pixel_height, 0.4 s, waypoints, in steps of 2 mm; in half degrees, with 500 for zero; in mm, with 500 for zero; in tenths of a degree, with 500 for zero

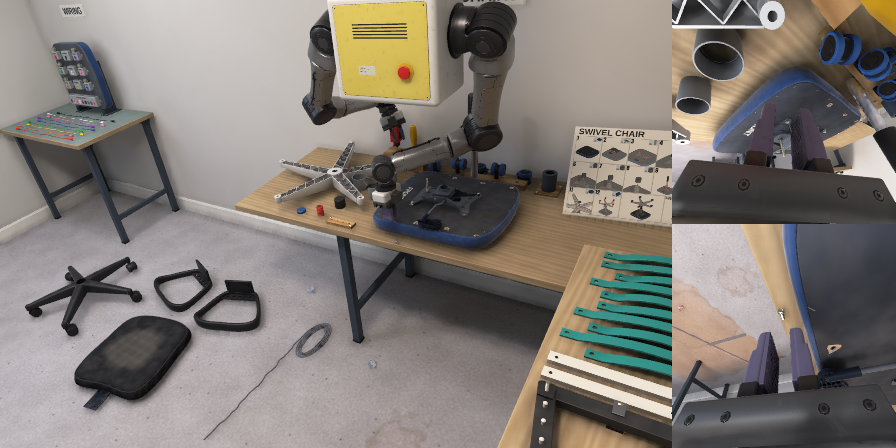R 63 892 1479, 7 100 -4, 66 -1 75, 15. L 147 812 1936, 27 91 -30, 96 -29 -1, 20. Base. Camera 1640, -7 52 85, 99 14 0

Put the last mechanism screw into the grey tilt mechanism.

R392238327502501499500 L399137414 B500500500
